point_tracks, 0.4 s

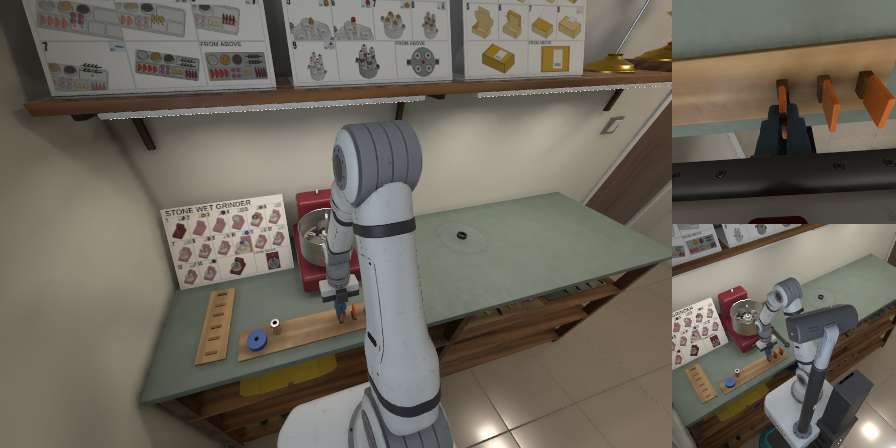R 15 279 725, 6 91 41, 97 -15 19, 5. Base. Camera 731, 0 -78 -63
0: (337.6, 280.6, 0.675)
1: (336.0, 312.1, 0.723)
2: (343.6, 310.3, 0.727)
base: (0.000, 0.000, 0.000)

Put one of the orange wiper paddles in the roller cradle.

0: (337.7, 269.7, 0.644)
1: (336.8, 303.1, 0.692)
2: (343.2, 301.7, 0.696)
